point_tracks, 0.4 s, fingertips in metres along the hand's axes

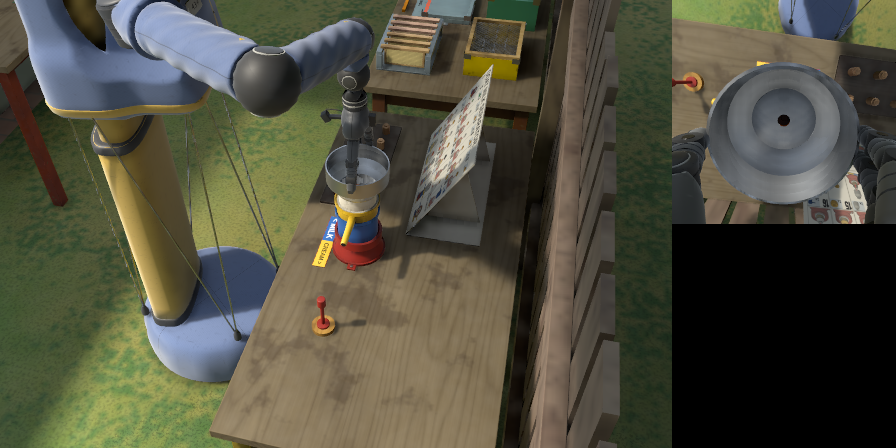R 56 -159 1855, 6 71 70, 20 -70 69, 152, tips 0 -93 176, 15 88 178, -15 89 178. Base. Camera 1507, -4 -71 -71
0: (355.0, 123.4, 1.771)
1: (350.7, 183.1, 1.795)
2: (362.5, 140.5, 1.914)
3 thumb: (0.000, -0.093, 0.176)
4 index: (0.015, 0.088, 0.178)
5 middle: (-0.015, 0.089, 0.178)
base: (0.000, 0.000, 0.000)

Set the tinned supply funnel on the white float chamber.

0: (354.1, 124.4, 1.774)
1: (350.2, 183.0, 1.801)
2: (361.5, 142.2, 1.915)
3 thumb: (0.000, -0.068, 0.184)
4 index: (0.015, 0.064, 0.184)
5 middle: (-0.015, 0.070, 0.184)
